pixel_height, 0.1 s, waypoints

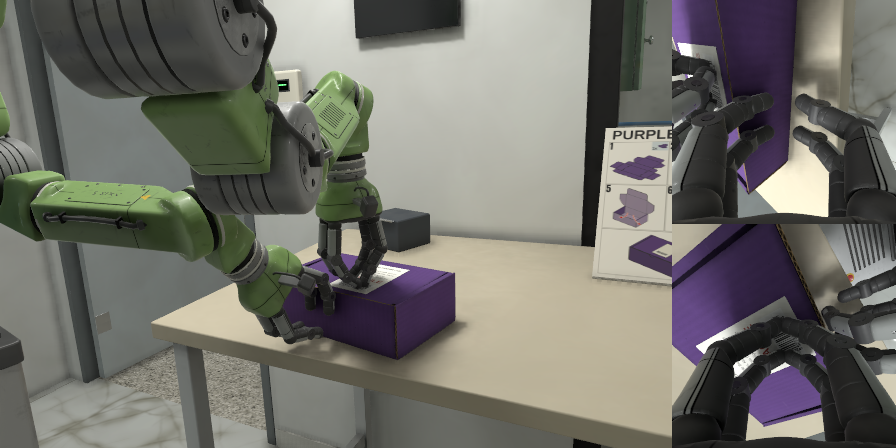R 11 259 778, 3 100 4, -93 4 -37, 0, tips 19 -7 147, 18 4 146, -18 6 147, -18 -5 147. L -54 306 741, 45 72 53, -47 69 -55, 20, tips 18 18 146, 18 -18 146, -18 -17 146, -18 18 146. Base. Camera 352, -1 22 97, 100 6 0

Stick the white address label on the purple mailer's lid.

R353277090499500501500t500510496i500487493m500486494r500514494 L311317044500500500501i500500500m500500500r500501500 B500500500
